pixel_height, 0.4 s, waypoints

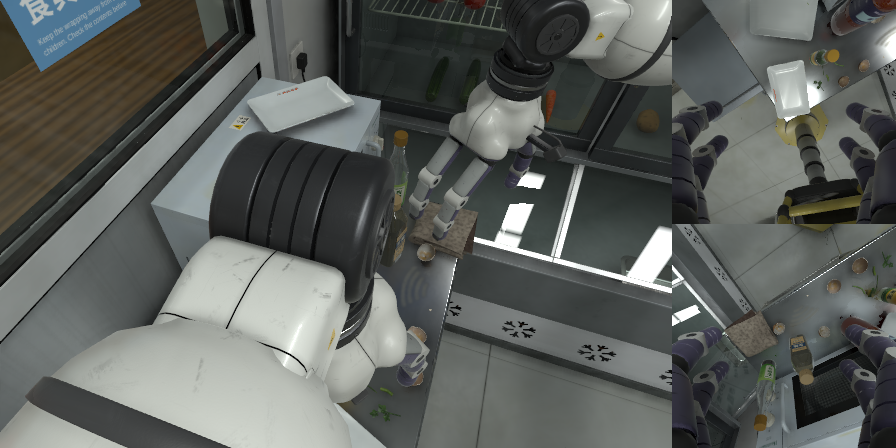R 245 588 578, -6 100 4, -78 -2 -63, 182, tips 29 -104 235, 29 103 235, -29 103 235, -29 -104 235. L -16 523 168, 0 100 1, 80 -1 60, 182, tips 29 104 235, 29 -104 235, -29 -104 235, -29 104 235. Camera 871, 0 76 65, 100 0 0

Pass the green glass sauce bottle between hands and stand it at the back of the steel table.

R488194247514488525476t500511500i500487500m500487500r500512500 L322355365517511503478t500489500i500512500m500512500r500488500
